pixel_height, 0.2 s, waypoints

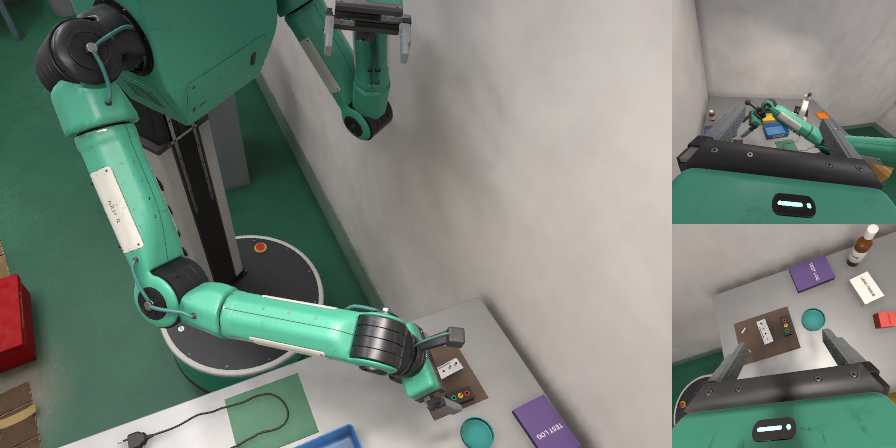R 180 828 375, 57 81 13, 23 0 -97, 110. L 49 426 735, -5 15 -99, -100 -9 4, 110. Camera 969, 0 76 66, 100 0 0

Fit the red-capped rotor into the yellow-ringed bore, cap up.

R439373144500500500500 L366049542
